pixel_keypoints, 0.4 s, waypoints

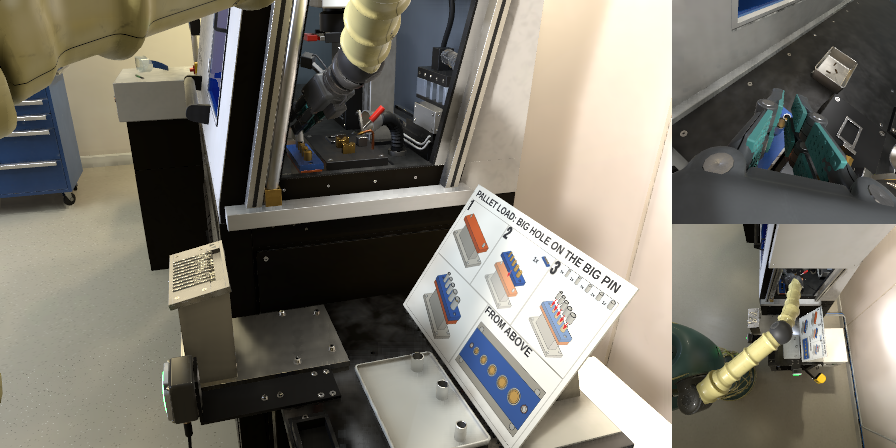R -78 -223 1132, -54 33 78, 73 -28 62, 13. Camera 630, 0 -91 -41

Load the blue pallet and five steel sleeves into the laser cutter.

R492308504458352505468350502
